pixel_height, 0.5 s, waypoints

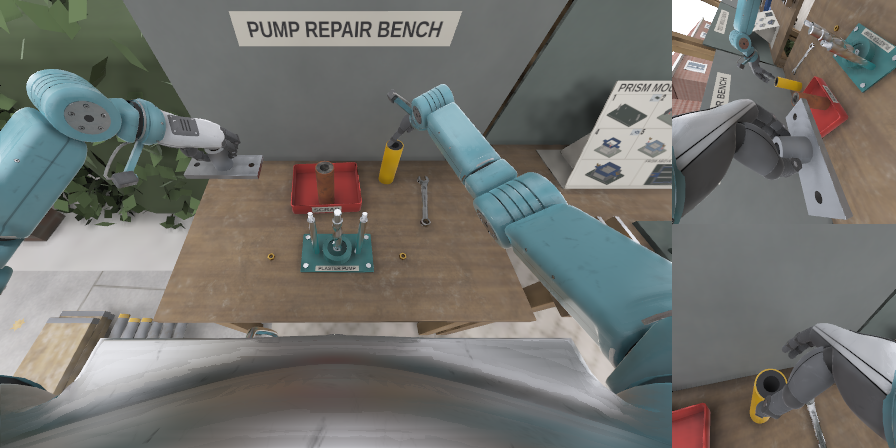R 200 448 611, -33 91 27, 64 1 76, 86, tips 15 -4 124, 21 97 125, 4 97 125. L -261 341 393, -17 87 47, -94 0 -34, 33, tips 15 -23 124, 20 -71 126, 4 -71 125. Base. Head 0 58. Camera 651, 0 85 53, 100 0 0

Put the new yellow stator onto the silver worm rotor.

R397138186500500500496t500504500i500497500m500497500 L217154312500500500485t499481495i499511497m500508498 B500500500
